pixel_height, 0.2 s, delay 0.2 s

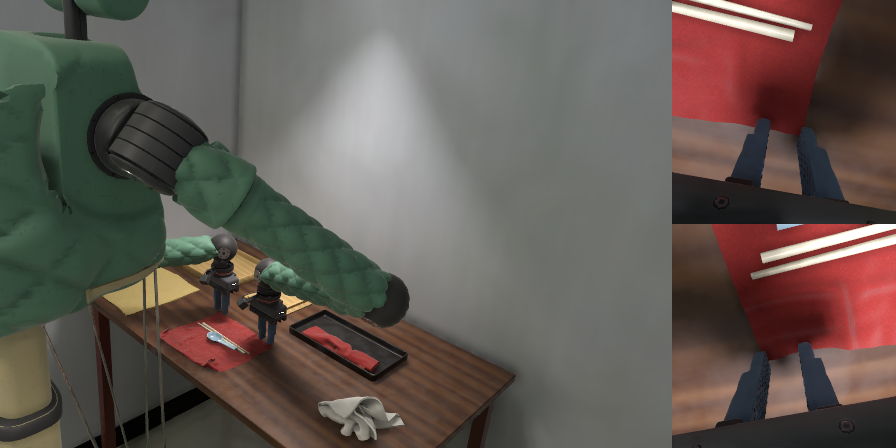R -121 929 1472, 0 100 0, -75 0 67, 27. L -282 929 1622, 0 100 0, -75 0 67, 26. Base. Camera 957, 3 35 94, 100 -9 0

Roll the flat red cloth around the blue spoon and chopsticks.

R266340014 L221310014500500500500 B500500500
